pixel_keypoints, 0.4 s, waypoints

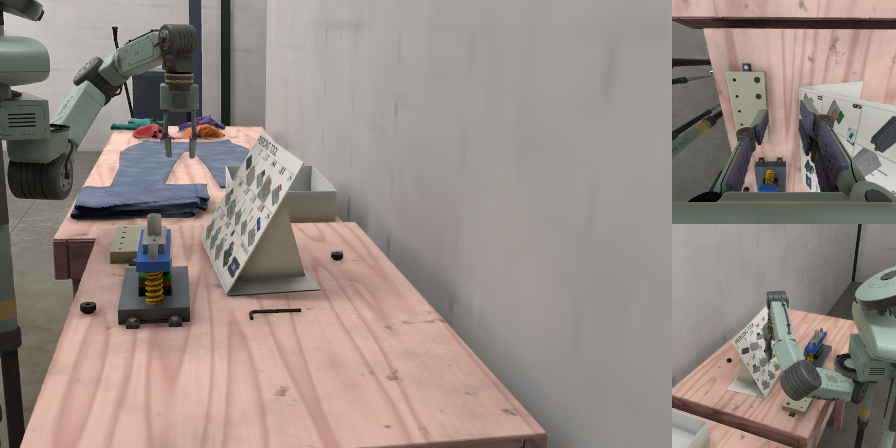R -359 -173 1728, -3 97 26, 98 -2 20, 40. Base. Camera 497, 4 -97 -25

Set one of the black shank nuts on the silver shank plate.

R319318412306403413335403414 B500500500
